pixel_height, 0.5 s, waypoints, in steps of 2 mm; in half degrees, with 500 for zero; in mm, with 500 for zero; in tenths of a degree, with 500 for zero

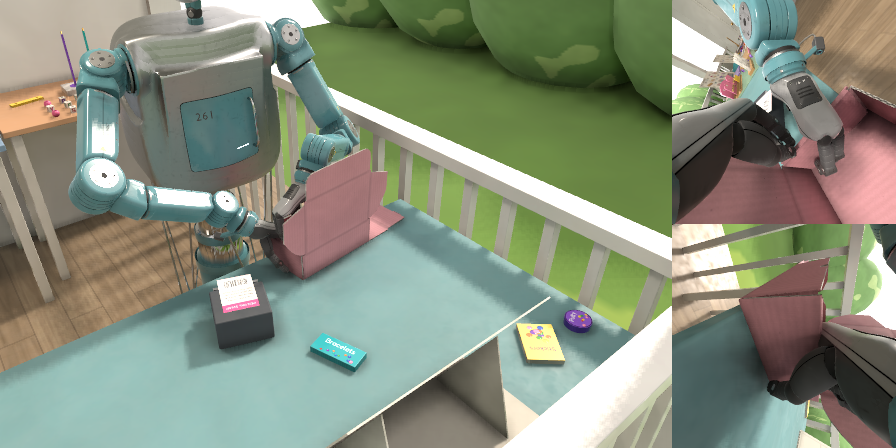R -126 845 1109, 45 76 -48, 74 -2 67, 22, tips 15 29 124, 21 65 125, 4 66 125. L -115 769 1111, 13 98 -16, 76 1 65, 0, tips 16 -45 124, 22 -58 126, 4 -49 125. Base. Camera 1628, -1 55 84, 100 2 0

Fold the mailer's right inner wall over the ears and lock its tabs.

R291263393498496498501t500500500i500500500 L293238429t499495498i499509497m500502499 B500500500
